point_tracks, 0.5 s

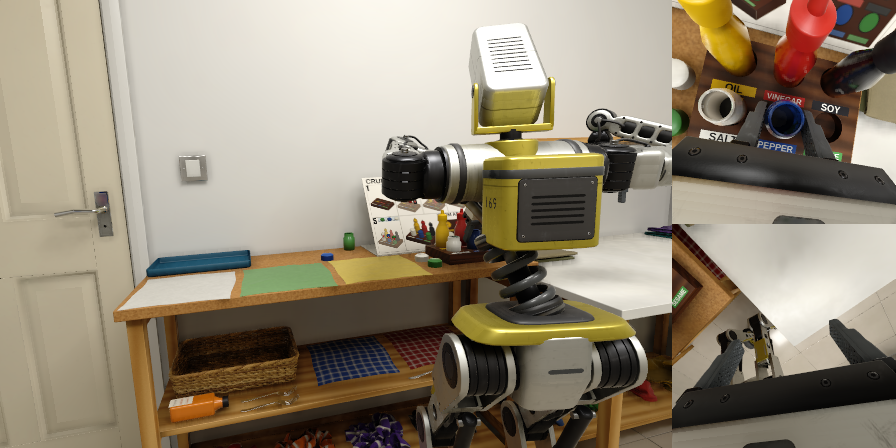R 720 -70 1019, 4 99 15, 98 0 -22, 110. L 441 43 1180, -9 77 63, 97 -7 23, 43. Base. Camera 301, -4 -99 -15
0: (598.6, 153.6, 1.001)
1: (569.4, 198.2, 1.033)
2: (622.6, 197.2, 1.005)
10: (486.0, 206.5, 1.104)
11: (481.6, 235.6, 1.187)
12: (464.0, 237.3, 1.172)
base: (0.000, 0.000, 0.000)

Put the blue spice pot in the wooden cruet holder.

10: (485.9, 210.8, 1.106)
11: (480.4, 239.6, 1.188)
12: (465.0, 241.1, 1.176)
